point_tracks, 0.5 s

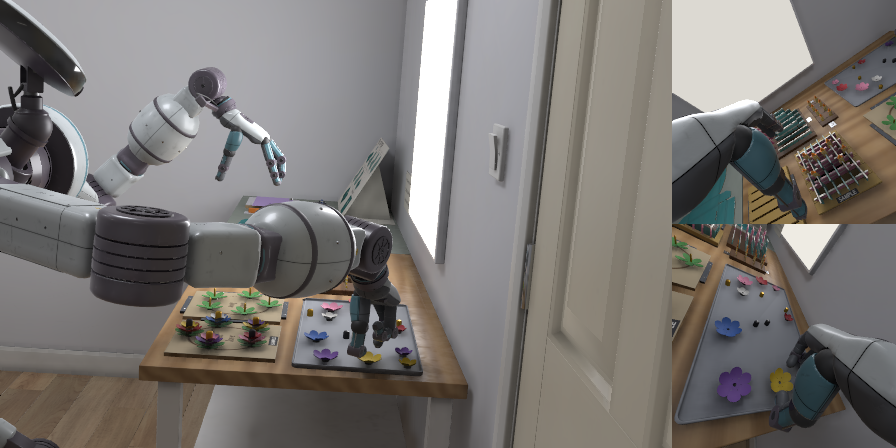R 63 232 1582, -7 98 19, 50 -13 86, 29, tips 24 24 133, 25 92 135, 9 54 93. L -218 -119 2190, -7 98 18, -100 -7 1, 119, tips 21 14 152, 30 -130 154, 6 -130 154. Camera 538, 7 -98 -18
0: (375.0, 287.1, 1.560)
1: (363.3, 354.5, 1.561)
2: (375.9, 347.8, 1.603)
3: (0.024, 0.024, 0.133)
4: (0.025, 0.092, 0.135)
5: (0.009, 0.054, 0.093)
10: (250.2, 127.7, 2.168)
11: (220.3, 173.7, 2.191)
12: (275.6, 177.5, 2.190)
13: (0.021, 0.014, 0.152)
14: (0.030, -0.130, 0.154)
15: (0.006, -0.130, 0.154)

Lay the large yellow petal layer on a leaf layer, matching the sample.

0: (375.2, 293.4, 1.563)
1: (363.8, 360.7, 1.564)
2: (375.9, 353.8, 1.606)
5: (0.009, 0.054, 0.092)
10: (250.3, 127.7, 2.168)
11: (220.3, 173.8, 2.190)
12: (275.6, 177.5, 2.190)
